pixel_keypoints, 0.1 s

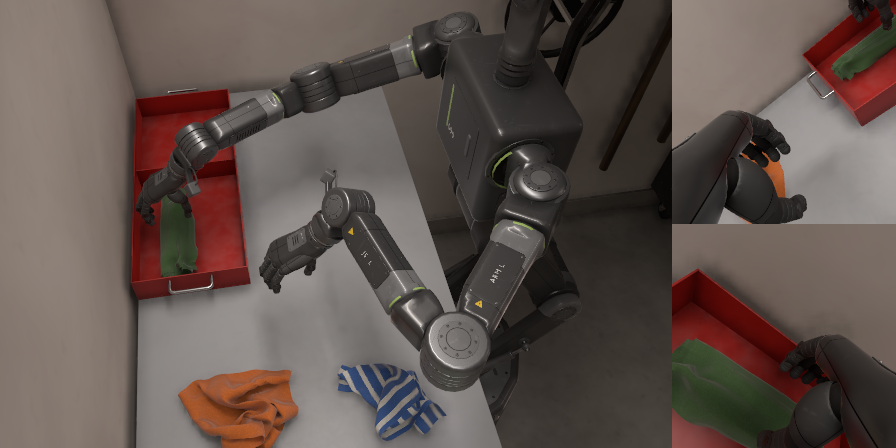R -384 -18 1484, 4 61 79, -98 17 -8, 68, tips 15 5 125, 21 88 125, 4 88 125, -13 89 121, -27 89 109. L -86 94 1255, -1 61 79, 99 -12 10, 47, tips 15 -16 124, 21 -78 125, 4 -78 125, -13 -78 122, -28 -80 110. Base. Camera 1234, 0 -62 -79

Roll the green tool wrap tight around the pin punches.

R321443507351490506316499507t500501500i500500500m500500500r500500500l500501500 L458516496476568496445574497t500500500m500500500r500500500l500500500
